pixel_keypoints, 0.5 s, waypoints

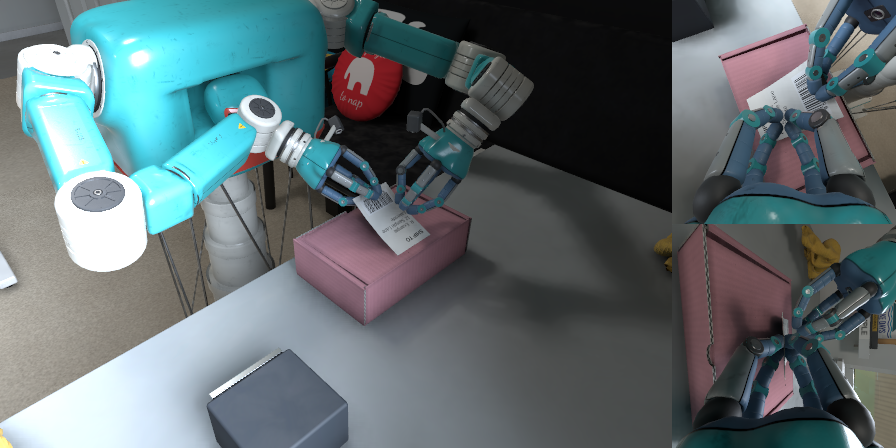R 57 -49 827, 86 51 7, -5 22 -97, 0, tips 0 -7 123, 6 0 124, 0 7 123, -7 0 123. L 111 -34 804, -59 75 29, -75 -64 13, 8, tips 0 10 123, 11 0 123, 0 -11 123, -10 0 123. Camera 575, -2 -81 -59

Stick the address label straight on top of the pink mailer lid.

R473410507531472524532476531t500509495i485499491m500489494r512499493 L605403508547479513558497512t500501500i500500501m500500500r500500500
